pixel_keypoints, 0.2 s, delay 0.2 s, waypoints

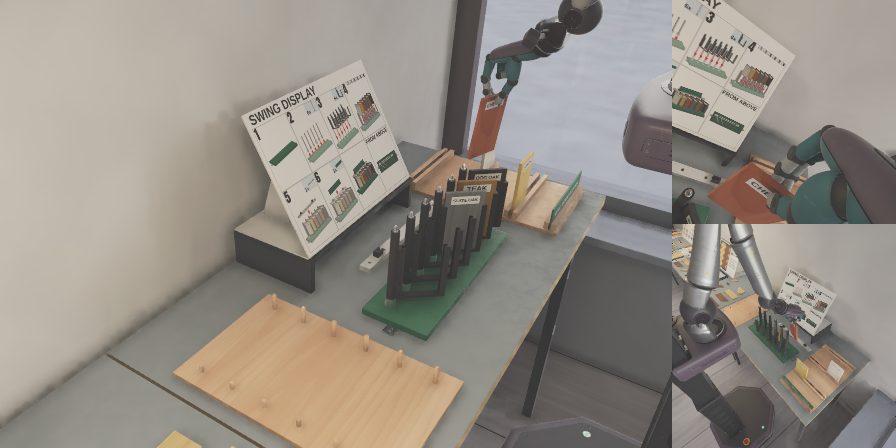R 331 -265 1289, -9 79 60, -68 -49 54, 2, tips 16 37 125, 23 55 125, 9 54 125, -10 43 55, -22 42 51. Base. Camera 773, 1 -85 -53

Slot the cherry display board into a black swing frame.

R664225470652315470648310470t501523490i498489495m496486492r500500500l501500500 B500500500
